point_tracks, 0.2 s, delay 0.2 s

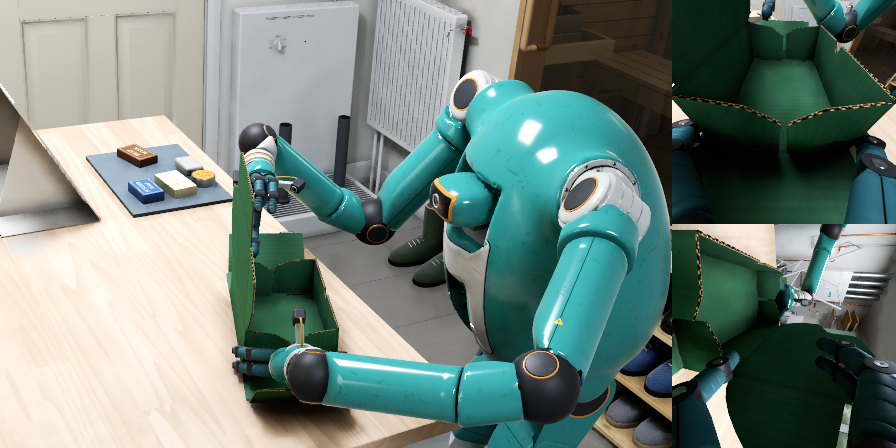R -128 2 1671, 8 66 -75, 23 -74 -63, 84, tips 0 -58 143, 12 43 145, -12 43 145. L -72 209 1550, -18 2 98, 98 1 18, 126, tips 0 81 141, 12 -83 139, -12 -82 141. Base. Camera 900, 7 -89 -44
0: (257.8, 179.7, 1.760)
1: (253.4, 246.6, 1.704)
2: (264.8, 201.1, 1.638)
3: (0.000, -0.058, 0.143)
4: (0.012, 0.043, 0.145)
5: (-0.012, 0.043, 0.145)
10: (300.5, 365.3, 1.432)
11: (335.2, 355.6, 1.563)
12: (242.7, 356.9, 1.537)
13: (0.000, 0.081, 0.141)
14: (0.012, -0.083, 0.139)
15: (-0.012, -0.082, 0.141)
base: (0.000, 0.000, 0.000)

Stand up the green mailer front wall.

0: (268.4, 153.1, 1.794)
1: (264.8, 221.7, 1.763)
2: (274.2, 192.6, 1.691)
3: (0.000, -0.045, 0.144)
4: (0.012, 0.043, 0.146)
5: (-0.012, 0.043, 0.146)
10: (300.4, 365.8, 1.432)
11: (335.3, 356.4, 1.563)
12: (242.7, 357.0, 1.537)
13: (0.000, 0.062, 0.148)
14: (0.012, -0.074, 0.143)
15: (-0.012, -0.056, 0.149)
